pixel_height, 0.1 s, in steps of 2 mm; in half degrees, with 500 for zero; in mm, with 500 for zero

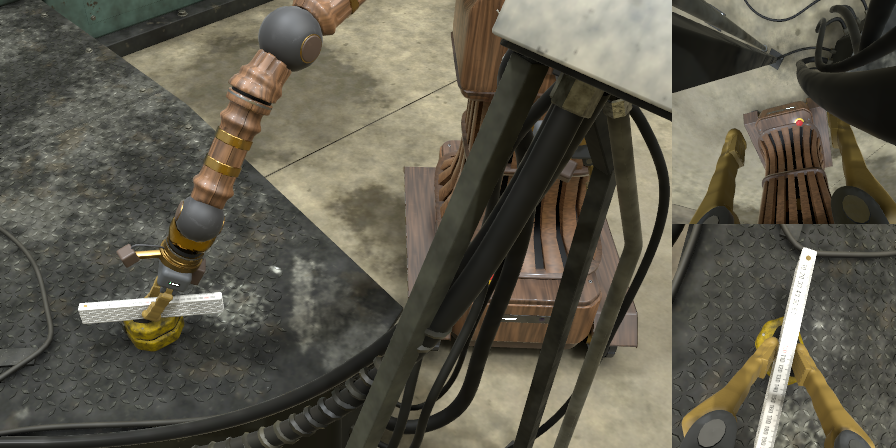R -304 921 836, -47 88 -5, -11 0 99, 16. L 311 677 819, 0 100 0, -100 0 5, 100. Camera 1252, 0 66 75, 100 0 0

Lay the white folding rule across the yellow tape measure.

R153305166500500500529 L552199287500500500500
